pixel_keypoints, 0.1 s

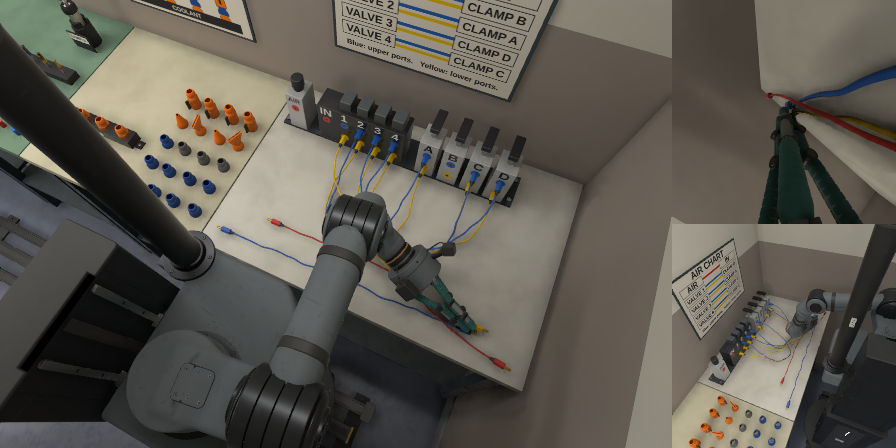R 284 216 933, 71 70 9, -26 15 95, 4. Base. Camera 979, -5 -41 -91

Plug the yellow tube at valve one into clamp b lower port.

R589586504632644495620640518 B500500500
